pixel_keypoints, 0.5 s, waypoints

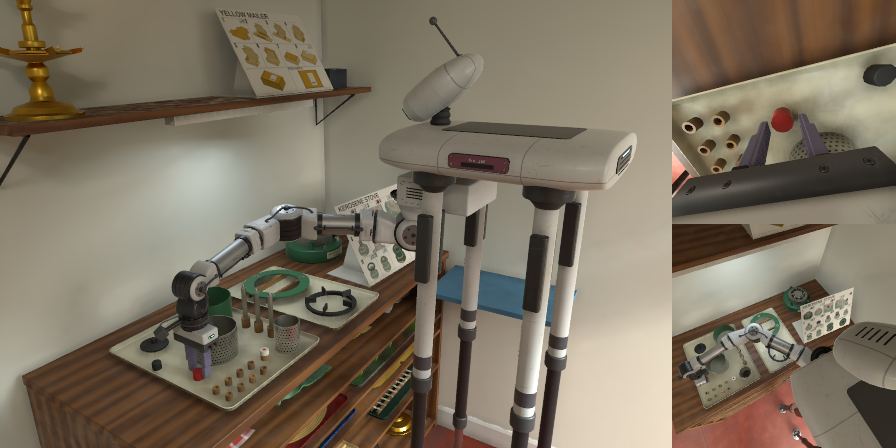R -339 357 1252, 2 95 31, -83 -16 53, 40. Base. Camera 1613, -2 -95 -31

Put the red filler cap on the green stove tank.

R359650501367715509362712492 B500500500
